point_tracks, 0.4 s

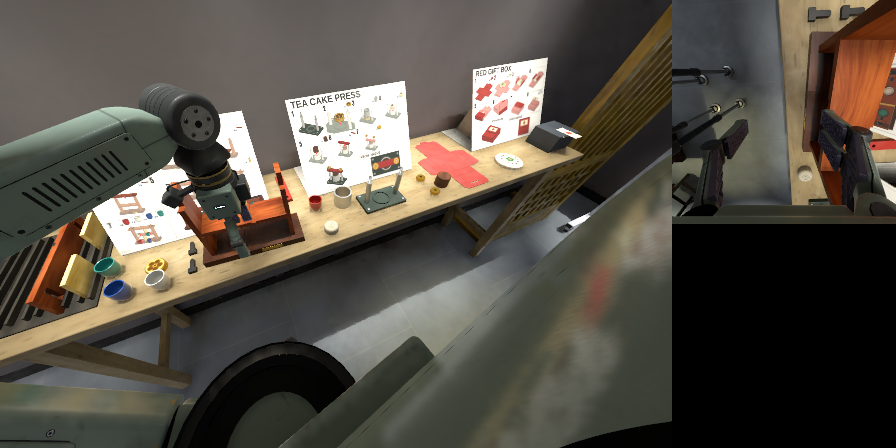R -201 21 478, 0 65 76, -33 -72 62, 88. Base. Camera 1328, 0 -65 -76
0: (218.8, 189.8, 0.387)
1: (242.9, 253.0, 0.445)
2: (239.2, 215.2, 0.512)
base: (0.000, 0.000, 0.000)

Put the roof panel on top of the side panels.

0: (203.2, 199.7, 0.376)
1: (229.5, 251.9, 0.453)
2: (230.2, 225.4, 0.493)
